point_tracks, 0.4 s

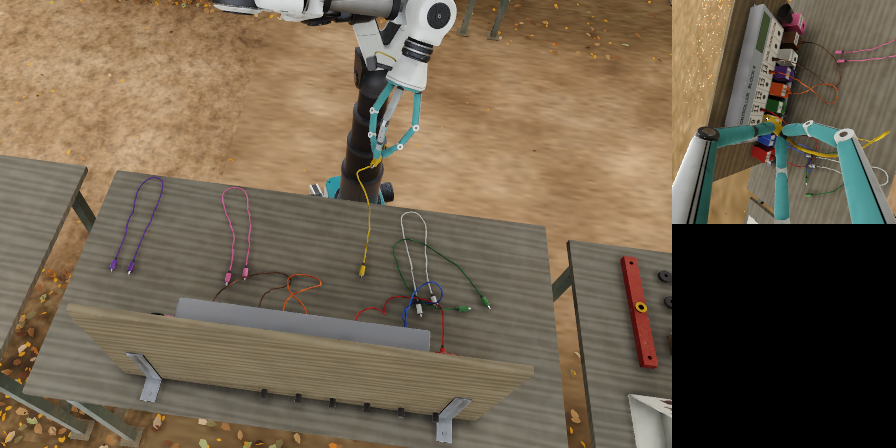R 94 -154 1145, -30 86 40, 33 -30 90, 11, tips 0 -20 199, 7 0 197, -7 0 197. Base. Camera 1426, 5 -53 -85
0: (399.0, 97.0, 1.097)
1: (377.4, 152.1, 1.131)
2: (381.0, 149.5, 1.159)
3: (0.000, -0.020, 0.199)
4: (0.007, 0.000, 0.197)
5: (-0.007, 0.000, 0.197)
base: (0.000, 0.000, 0.000)

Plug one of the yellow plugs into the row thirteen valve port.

0: (407.4, 123.1, 1.183)
1: (385.3, 172.8, 1.219)
2: (389.7, 169.6, 1.250)
4: (-0.010, -0.002, 0.190)
5: (0.010, -0.002, 0.190)
